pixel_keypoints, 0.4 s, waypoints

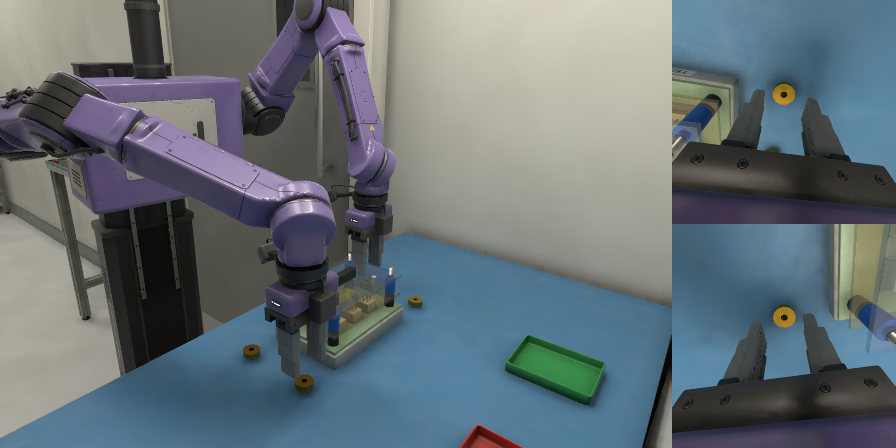R -45 188 648, -1 94 35, 64 -26 72, 42. L 64 82 942, -2 94 35, 64 -26 72, 42. Base. Camera 457, 1 -94 -35

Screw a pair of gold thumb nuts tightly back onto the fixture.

R466621523 L532502514539575514521590514
